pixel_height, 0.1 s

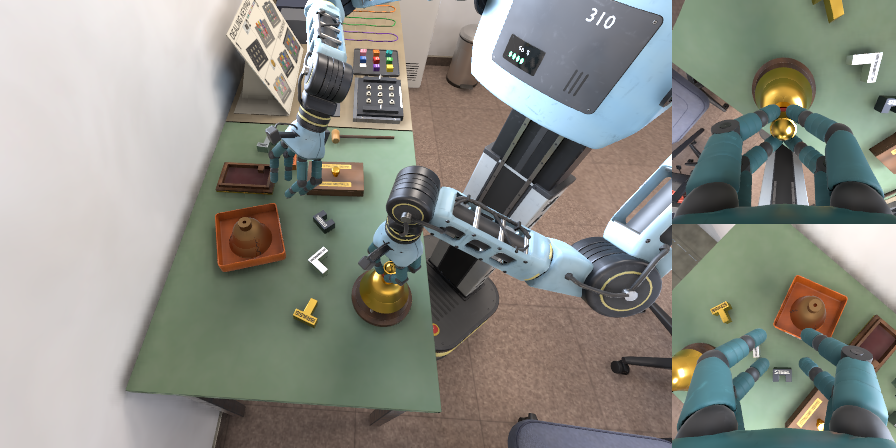R -89 529 462, -36 88 -30, -63 0 78, 35, tips 19 -26 131, 19 25 131, -19 25 131, -19 -25 131. L 117 597 304, 0 100 0, -64 0 77, 5, tips 19 10 131, 19 -12 131, -19 -9 131, -19 8 131. Base. Camera 749, 1 83 56, 100 -1 0

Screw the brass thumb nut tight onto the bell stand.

R288182220500500500499t500500500i500500500m500500500r500500500 L390266152500567500495t500488494i500519491m500518490r500483490 B500500500
